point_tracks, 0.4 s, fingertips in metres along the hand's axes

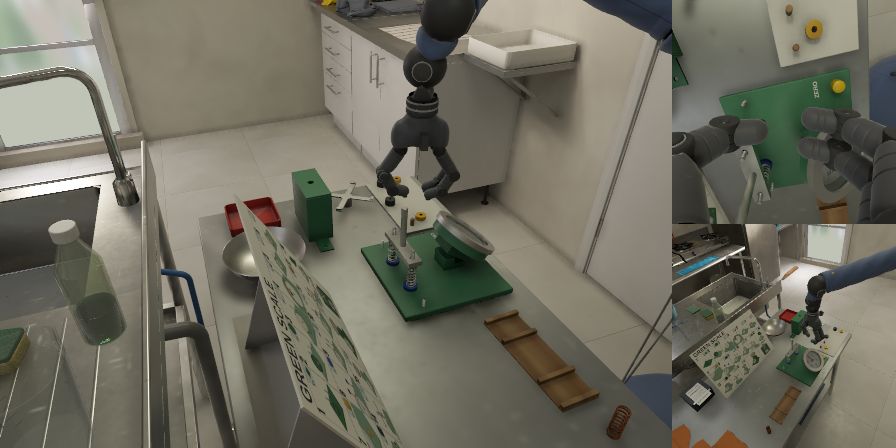R 165 -61 1009, 3 83 55, 100 -4 2, 28, tips 0 -26 158, 15 25 160, -15 24 160. Base. Camera 650, -3 -83 -55
0: (418.5, 140.1, 0.943)
1: (403.1, 194.2, 1.009)
2: (426.1, 193.2, 1.010)
3 thumb: (0.000, -0.026, 0.158)
4 index: (0.015, 0.025, 0.160)
5 middle: (-0.015, 0.024, 0.160)
base: (0.000, 0.000, 0.000)

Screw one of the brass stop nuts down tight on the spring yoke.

0: (422.5, 142.3, 1.033)
1: (408.6, 192.1, 1.098)
2: (429.1, 190.4, 1.101)
3 thumb: (0.000, -0.025, 0.158)
4 index: (0.015, 0.025, 0.159)
